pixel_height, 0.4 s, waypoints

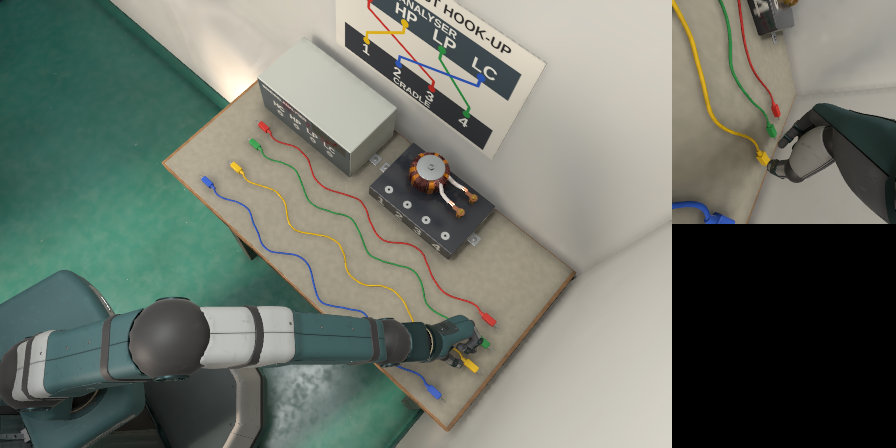R 232 1039 115, 41 81 -41, 75 -4 66, 12, tips 15 27 124, 15 66 125, 6 44 74. Camera 1087, -1 94 35, 100 2 0

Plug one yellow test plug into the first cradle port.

R471363011497498497501t500500500i499500500m500500500
